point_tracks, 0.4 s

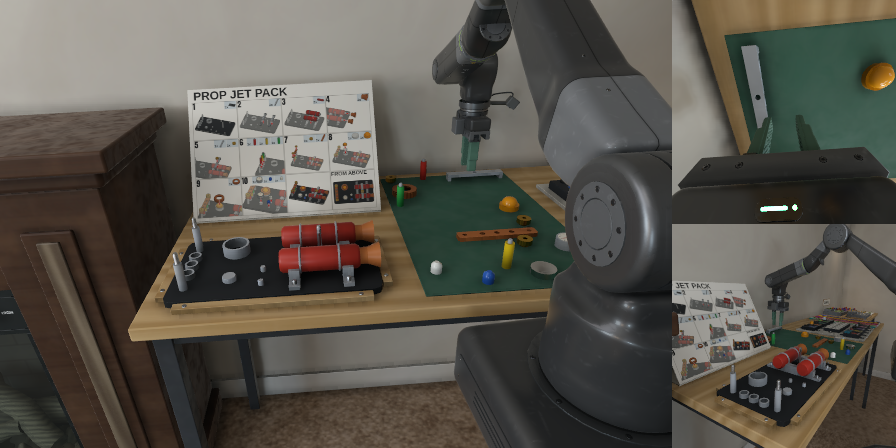R 326 -150 1076, 4 89 45, 6 44 -89, 33. Camera 1229, -4 -89 -45
0: (472.4, 113.1, 1.022)
1: (463.9, 158.7, 1.099)
2: (471.0, 165.6, 1.052)

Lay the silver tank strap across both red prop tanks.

0: (480.4, 115.1, 1.063)
1: (471.7, 158.8, 1.141)
2: (478.9, 165.5, 1.094)
